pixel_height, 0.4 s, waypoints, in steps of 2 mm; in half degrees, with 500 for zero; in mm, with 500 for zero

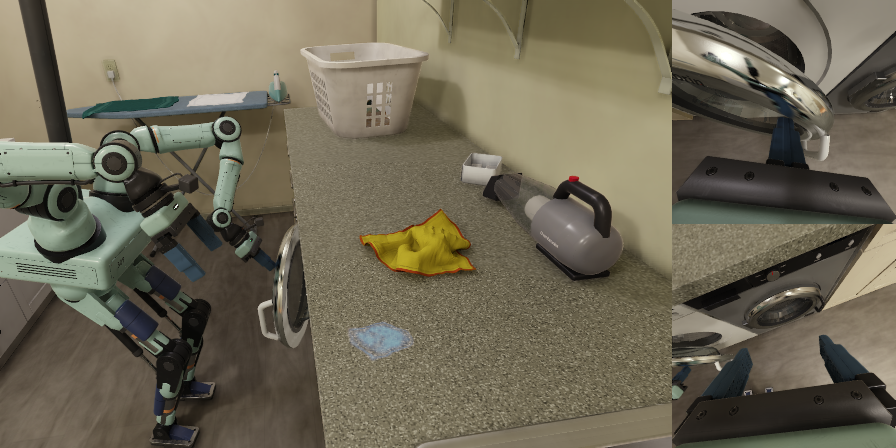R -266 421 679, 50 87 -3, -6 0 -100, 94. L -250 771 1175, 65 76 -6, -8 0 -100, 0. Camera 1365, -2 47 88, 100 4 0

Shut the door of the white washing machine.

R204256472500500500499 L290277285499505479500
